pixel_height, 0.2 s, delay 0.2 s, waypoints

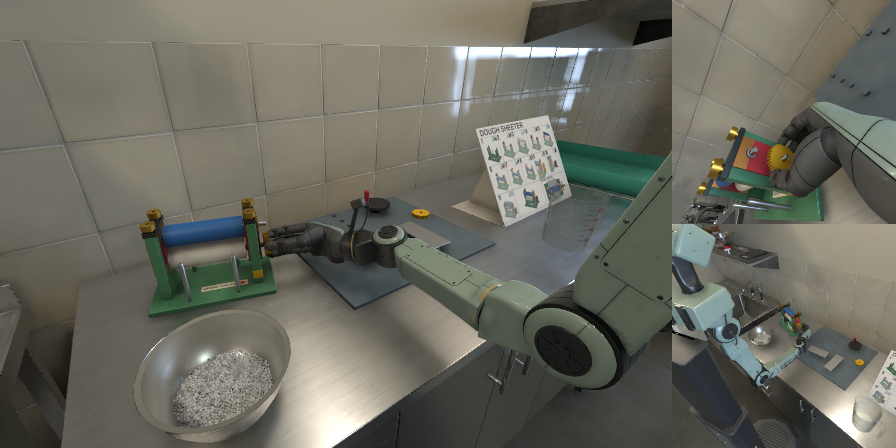R -148 357 631, -96 2 -27, -26 26 93, 42, tips 19 28 148, 28 88 150, 4 89 150, -16 83 146. Base. Camera 448, -1 45 89, 100 2 0

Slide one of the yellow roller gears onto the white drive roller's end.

R272241091499500501486t505536488i498477494m501486496 B500500500
